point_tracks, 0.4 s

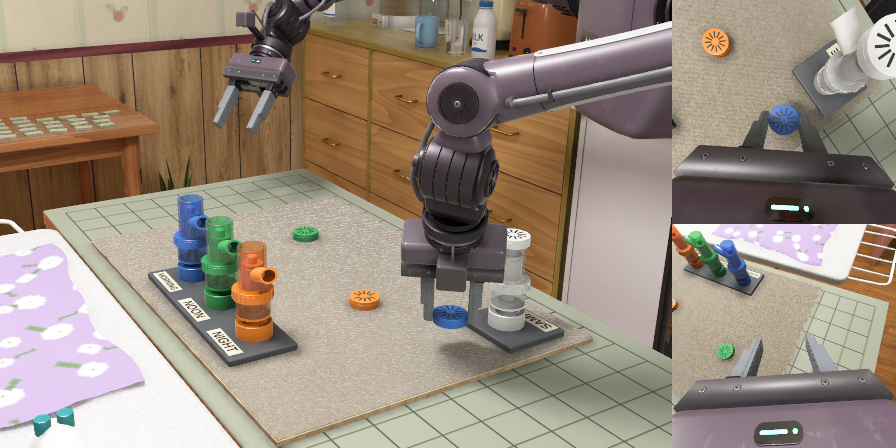R -163 -167 1443, -37 87 -33, -86 -18 48, 58. L 134 100 1021, 6 74 67, 99 6 -15, 40. Base. Camera 1371, 1 -94 -35
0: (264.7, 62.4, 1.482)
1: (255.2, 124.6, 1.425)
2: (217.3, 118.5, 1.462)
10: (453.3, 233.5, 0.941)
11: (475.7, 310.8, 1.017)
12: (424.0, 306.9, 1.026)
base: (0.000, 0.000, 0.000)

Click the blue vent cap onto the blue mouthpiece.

0: (264.2, 62.8, 1.483)
1: (254.7, 124.9, 1.425)
2: (216.8, 118.9, 1.462)
10: (389.4, 188.8, 0.975)
11: (398.2, 263.8, 1.059)
12: (357.6, 266.4, 1.051)
